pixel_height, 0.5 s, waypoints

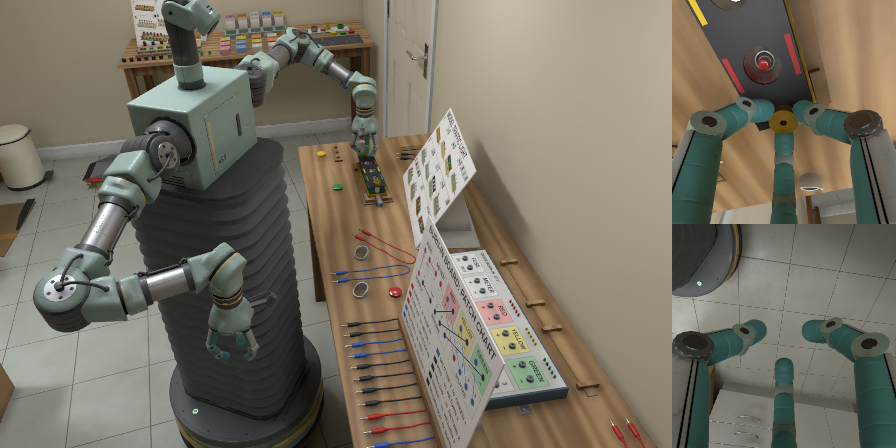R -254 908 801, -2 100 -1, -9 -2 -100, 35, tips 0 -25 147, 22 13 147, -22 13 147. L 69 944 1752, 1 100 -1, -95 1 -32, 19, tips 0 17 146, 16 -9 146, -15 -9 146. Base. Camera 1016, -2 58 81, 100 4 0

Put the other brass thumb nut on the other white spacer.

R237349107500500500499i500500500m500500500 L365152073501478502504t500502500i502499500m498499500 B500500500
